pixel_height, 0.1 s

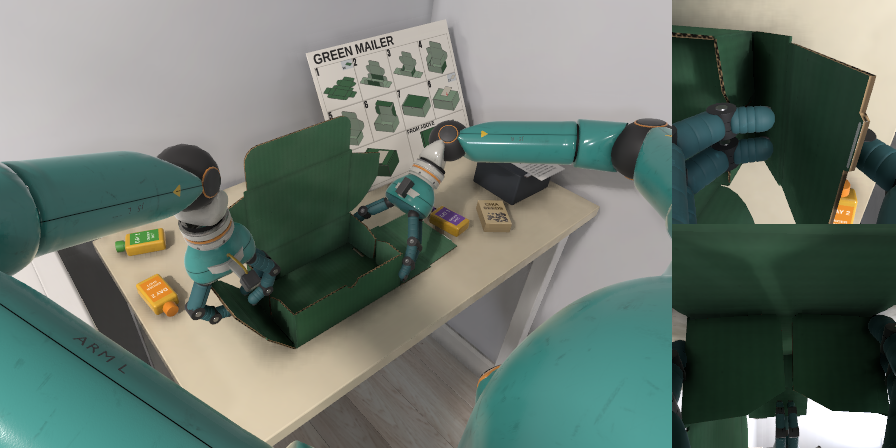R 76 587 640, -56 64 -53, 69 0 -72, 126, tips 0 -75 145, 12 67 148, -12 77 145. L -123 531 463, 14 98 11, -77 18 -61, 21, tips 0 24 131, 12 -14 129, -12 -14 130. Base. Camera 617, 1 64 77, 100 -2 0

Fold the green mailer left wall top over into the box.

R373250028500500500489t500512504i500500500m500480506 L232294111507500492535t500517501i500482501m500482501 B500500500
